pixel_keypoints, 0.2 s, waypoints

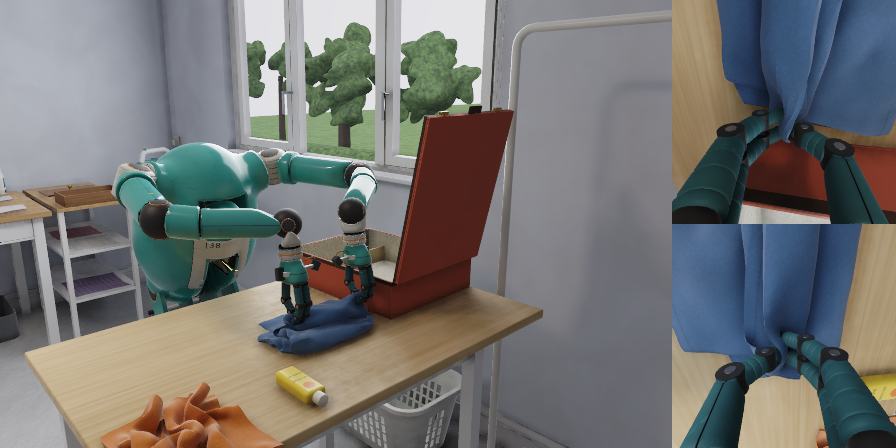R -97 229 1373, 9 98 16, 66 6 -75, 0, tips 0 -6 146, 12 5 148, -12 5 147. L 65 196 1496, 10 98 16, -65 -6 76, 0, tips 0 8 146, 12 -6 147, -12 -6 147. Base. Camera 624, -1 -97 -25

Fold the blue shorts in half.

R442571538446639535450640536t500529481i500475486m500476486 L504548536507610534512611535t500469481i500525486m500523487 B500500500
